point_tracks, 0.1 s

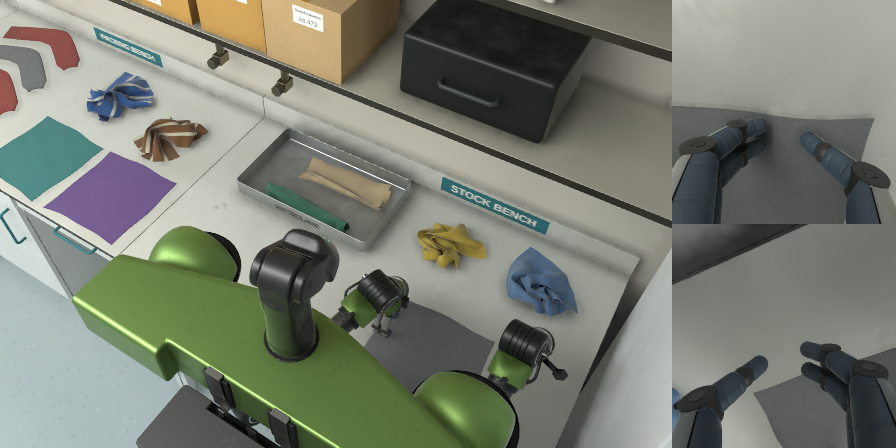R 413 334 1462, 1 64 77, -74 52 -42, 32, tips 0 -25 146, 12 24 147, -12 24 147. L 133 243 1638, 1 64 77, 54 -65 53, 32, tips 0 25 146, 12 -25 147, -12 -24 147. Base. Camera 1437, -1 -64 -77
0: (533.2, 346.7, 1.369)
1: (528.4, 366.0, 1.472)
2: (513.8, 380.5, 1.451)
3: (0.000, -0.025, 0.146)
4: (0.012, 0.024, 0.147)
5: (-0.012, 0.024, 0.147)
10: (391.1, 293.8, 1.546)
11: (393.8, 312.9, 1.652)
12: (383.4, 328.2, 1.624)
13: (0.000, 0.025, 0.146)
14: (0.012, -0.025, 0.147)
15: (-0.012, -0.024, 0.147)
base: (0.000, 0.000, 0.000)

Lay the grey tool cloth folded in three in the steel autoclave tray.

0: (524.1, 343.0, 1.380)
1: (519.4, 362.1, 1.484)
2: (505.7, 377.1, 1.461)
10: (390.9, 294.2, 1.548)
11: (393.5, 313.1, 1.654)
12: (382.9, 328.8, 1.626)
14: (0.012, -0.025, 0.148)
